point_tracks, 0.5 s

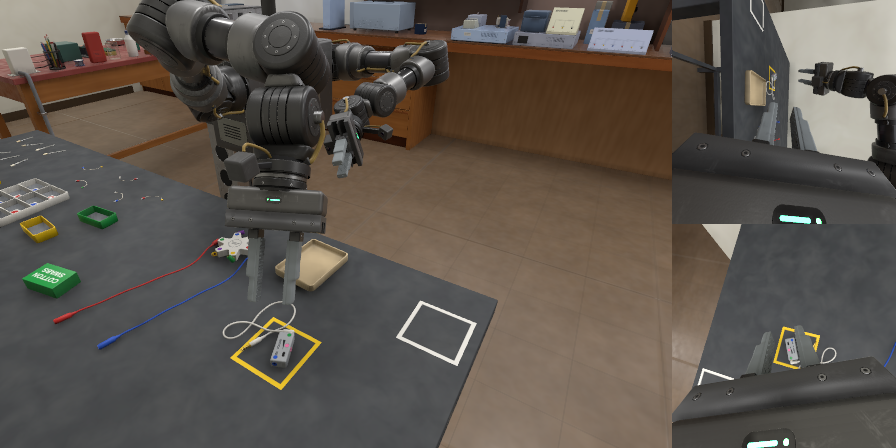R -76 80 456, -7 100 -4, -99 -7 10, 30. L 9 -114 768, -14 68 -72, -31 -72 -62, 20. Camera 440, 0 -84 -54
0: (278.8, 189.9, 0.461)
1: (291.6, 292.9, 0.453)
2: (250.3, 289.3, 0.459)
10: (346.6, 134.1, 0.854)
11: (336.5, 157.1, 0.755)
12: (342.4, 173.4, 0.780)

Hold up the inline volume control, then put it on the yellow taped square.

done
